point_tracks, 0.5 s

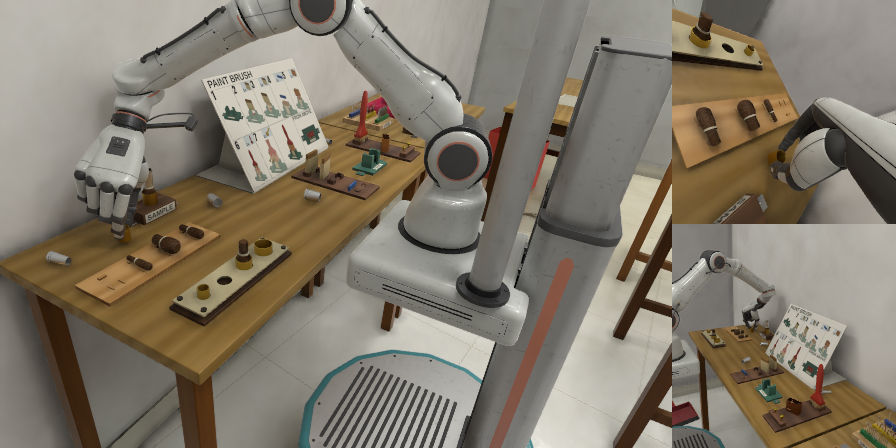R -434 4 933, -25 85 47, 5 50 -87, 9, tips 22 44 176, 22 87 178, 9 62 98, -14 57 87, -30 56 78. Base. Camera 535, 8 -87 -49
0: (123.8, 171.9, 0.877)
1: (124.1, 221.4, 0.946)
2: (119.1, 228.5, 0.921)
3: (0.022, 0.044, 0.176)
4: (0.022, 0.087, 0.178)
5: (0.009, 0.062, 0.098)
6: (-0.014, 0.057, 0.087)
7: (-0.030, 0.056, 0.078)
base: (0.000, 0.000, 0.000)

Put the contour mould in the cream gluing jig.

0: (144.6, 156.7, 0.830)
1: (141.5, 211.6, 0.892)
2: (139.7, 216.6, 0.876)
3: (0.022, 0.053, 0.174)
4: (0.023, 0.079, 0.176)
5: (0.009, 0.062, 0.091)
6: (-0.015, 0.059, 0.080)
7: (-0.030, 0.058, 0.073)
